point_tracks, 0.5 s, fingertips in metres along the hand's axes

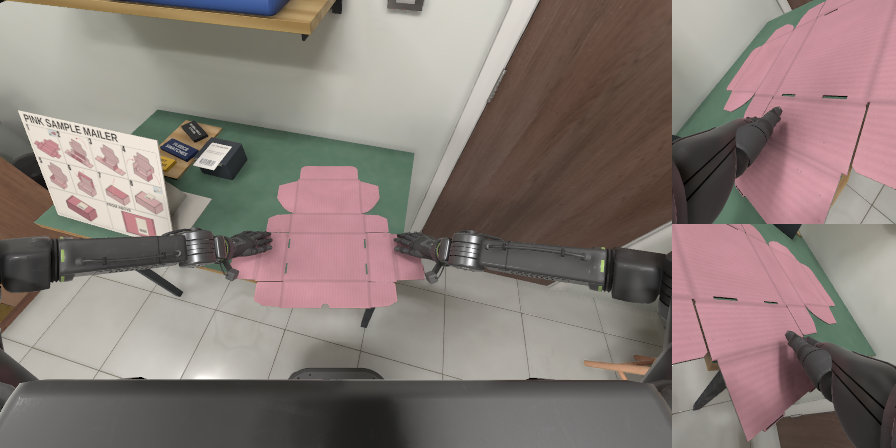R 220 107 717, 6 62 78, -49 -67 56, 25, tips 47 87 63, 22 120 81, 4 129 85, -15 121 82, -34 104 70. L -237 104 720, -6 63 78, -50 65 -56, 24, tips 47 -87 62, 22 -118 85, 6 -131 81, -15 -121 82, -34 -103 71. Base. Head 0 56. Camera 1438, 0 -56 -83
0: (424.0, 236.7, 0.623)
1: (420.3, 268.1, 0.704)
2: (409.5, 255.9, 0.730)
3 thumb: (0.047, 0.087, 0.063)
4 index: (0.022, 0.120, 0.081)
5 middle: (0.004, 0.129, 0.085)
6 ring: (-0.015, 0.121, 0.082)
7 little: (-0.034, 0.104, 0.070)
10: (239.8, 234.8, 0.626)
11: (244.0, 266.3, 0.707)
12: (255.0, 254.5, 0.732)
13 thumb: (0.047, -0.087, 0.062)
14 index: (0.022, -0.118, 0.085)
15 middle: (0.006, -0.131, 0.081)
16 ring: (-0.015, -0.121, 0.082)
17 little: (-0.034, -0.103, 0.071)
base: (0.000, 0.000, 0.000)
head: (0.001, 0.980)

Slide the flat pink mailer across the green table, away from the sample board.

0: (432.8, 244.2, 0.612)
1: (428.1, 275.3, 0.693)
2: (417.0, 262.9, 0.719)
4 index: (0.023, 0.120, 0.081)
7 little: (-0.033, 0.105, 0.070)
10: (245.3, 242.1, 0.615)
11: (249.0, 273.5, 0.696)
12: (260.1, 261.2, 0.721)
14 index: (0.022, -0.121, 0.079)
15 middle: (0.004, -0.129, 0.085)
16 ring: (-0.015, -0.122, 0.082)
17 little: (-0.034, -0.103, 0.072)
